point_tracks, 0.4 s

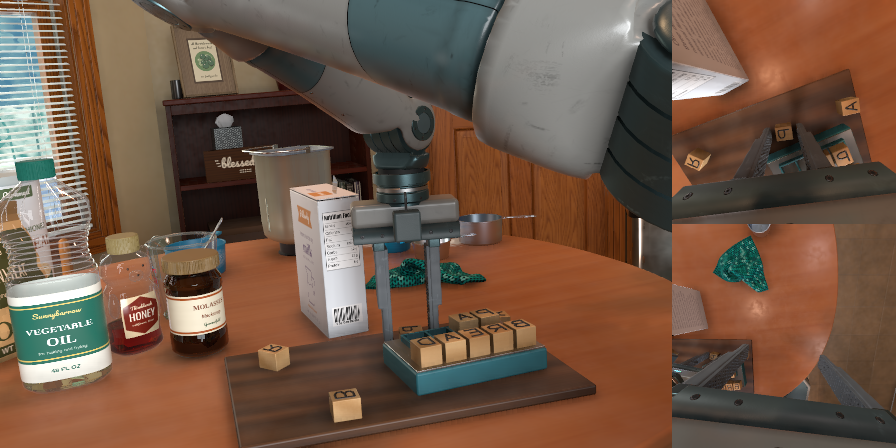R 324 -143 998, 8 98 19, 99 -10 6, 128. L 95 133 895, 8 98 19, 100 -8 -1, 46. Camera 345, -8 -98 -19
0: (562.5, 34.3, 0.976)
1: (513.0, 126.3, 0.994)
2: (614.9, 117.2, 1.003)
10: (404.1, 235.3, 0.873)
11: (435.7, 325.8, 0.895)
12: (383.6, 329.6, 0.896)

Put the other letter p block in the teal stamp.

0: (562.5, 34.4, 0.976)
1: (513.0, 126.3, 0.994)
2: (614.8, 117.4, 1.003)
10: (403.6, 235.1, 0.873)
11: (424.4, 326.4, 0.895)
12: (394.3, 328.7, 0.896)
